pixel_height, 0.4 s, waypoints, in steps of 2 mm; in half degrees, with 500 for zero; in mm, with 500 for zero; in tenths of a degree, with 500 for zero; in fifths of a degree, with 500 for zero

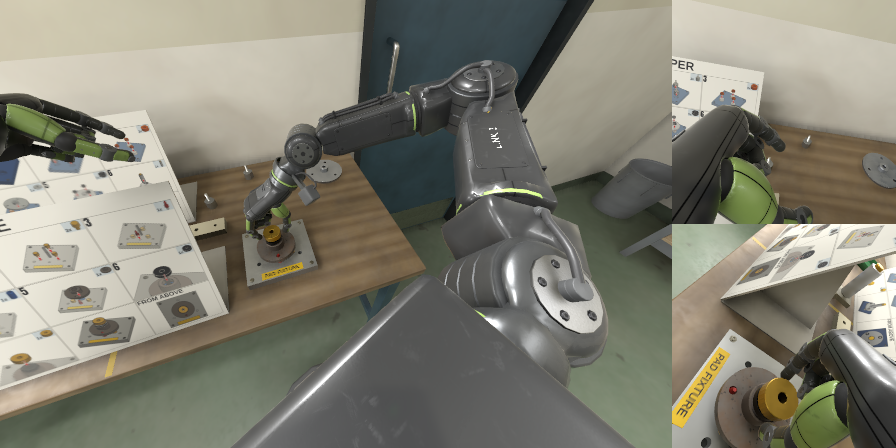R -151 424 319, 1 100 0, -94 1 -33, 30, tips 15 16 124, 15 78 125, 6 43 74, -10 40 66, -22 39 59. L -325 184 304, 57 69 46, 63 0 -78, 40, tips 15 -9 124, 15 -85 125, 6 -43 74, -10 -40 66, -22 -39 59. Base. Head -39 51. Camera 1419, 0 78 63, 100 0 0

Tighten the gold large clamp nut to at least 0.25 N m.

R271231497500421500501t500500500i500500500m500500499r500500500l500500500 L117142618t500499500m500499499r500500500l501500499 B500500500 E501500
